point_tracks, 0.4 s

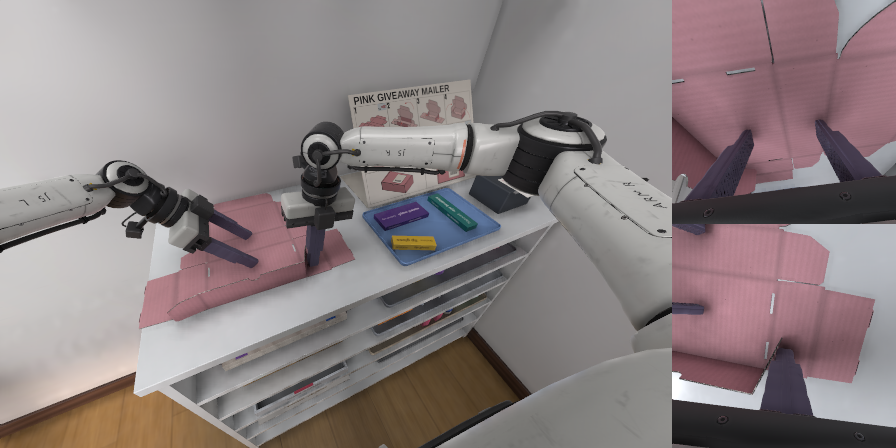R -51 77 553, -13 77 62, 92 -15 37, 0. L -206 54 583, 54 45 71, -38 -62 69, 84. Base. Head -22 42. Camera 448, 0 -74 -67
0: (316.3, 214.7, 0.479)
1: (307.7, 258.6, 0.549)
2: (316.3, 256.9, 0.557)
10: (199.3, 223.0, 0.498)
11: (244.0, 232.0, 0.618)
12: (250.1, 262.5, 0.547)
base: (0.000, 0.000, 0.000)
head: (-0.384, 0.734)

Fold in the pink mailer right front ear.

0: (296.8, 217.2, 0.475)
1: (290.6, 261.0, 0.546)
2: (299.4, 259.2, 0.553)
10: (202.6, 228.1, 0.506)
11: (245.6, 235.9, 0.627)
12: (251.7, 266.8, 0.557)
